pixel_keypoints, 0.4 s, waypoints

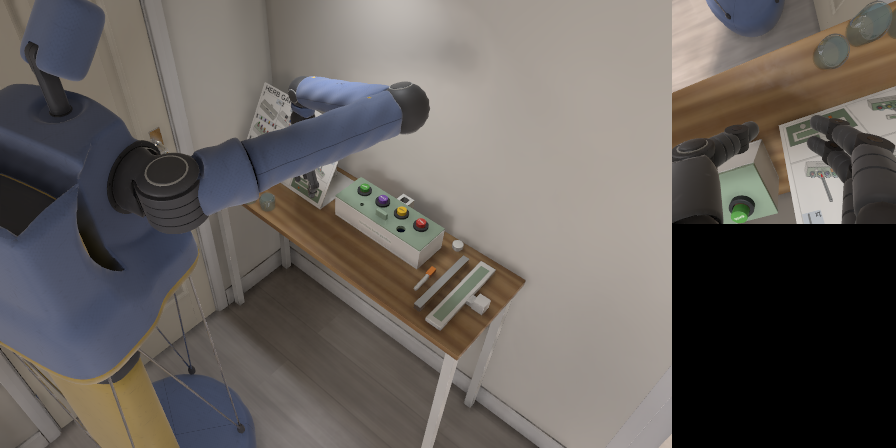R -98 -134 1949, 0 69 73, -40 -67 63, 65, tips 0 -45 177, 15 43 178, -15 43 178. Base. Camera 1441, 0 -69 -72

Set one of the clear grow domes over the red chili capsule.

R426408531430463527428434532t500500500i500500500m500500500 B500500500
